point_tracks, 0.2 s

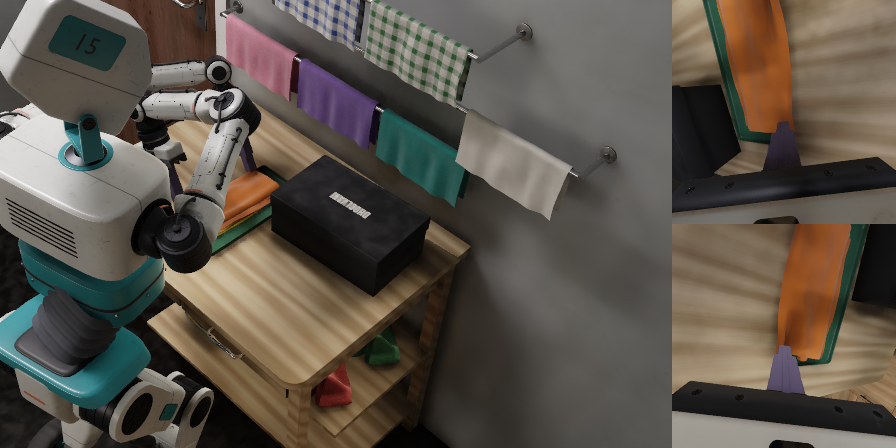R -370 -44 2085, 26 86 44, 70 15 -70, 0. L -217 -147 2206, 26 86 44, -70 -15 70, 0. Base. Camera 1480, 7 -71 -70
0: (162.8, 159.7, 2.032)
1: (177.7, 204.0, 2.092)
2: (182.5, 205.2, 2.078)
10: (234.4, 121.6, 2.153)
11: (246.6, 164.5, 2.213)
12: (251.6, 165.3, 2.199)
base: (0.000, 0.000, 0.000)

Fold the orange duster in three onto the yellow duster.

0: (162.8, 157.2, 2.026)
1: (177.7, 201.7, 2.085)
2: (182.6, 202.9, 2.071)
10: (234.9, 118.9, 2.146)
11: (247.0, 162.0, 2.206)
12: (252.1, 162.9, 2.192)
